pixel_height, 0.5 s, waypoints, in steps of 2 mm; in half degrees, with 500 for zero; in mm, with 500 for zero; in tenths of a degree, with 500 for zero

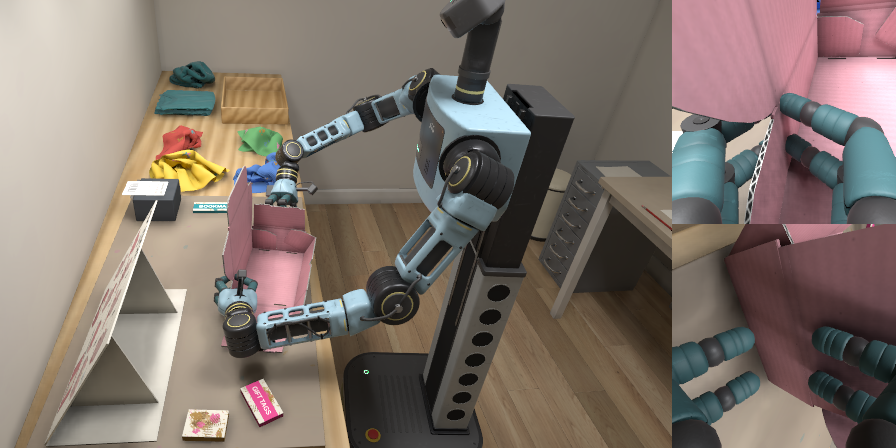R -85 794 1119, -3 60 -80, -26 -78 -57, 35, tips 19 -26 110, 19 25 110, -19 25 110, -19 -25 110. L -174 810 902, -23 25 94, 97 15 20, 0, tips 19 3 124, 19 -8 129, -19 -5 127, -19 7 126. Base. Camera 1669, 5 57 82, 100 -8 0

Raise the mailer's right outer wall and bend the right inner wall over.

R278228439507491512501t500500500i500501501m500500500r500500501 L234286425499500500500t499487492i500532476m500529478r500470479 B500500500
